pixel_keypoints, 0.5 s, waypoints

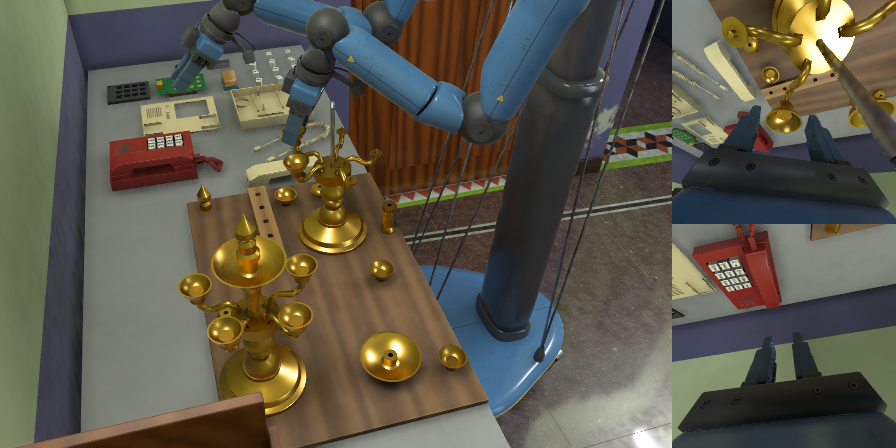R -333 -305 1380, -63 68 37, 27 64 -72, 26. L -81 -189 1283, -30 67 68, -25 63 -74, 63. Base. Camera 955, 0 -75 -66

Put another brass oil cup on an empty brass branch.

L473265464
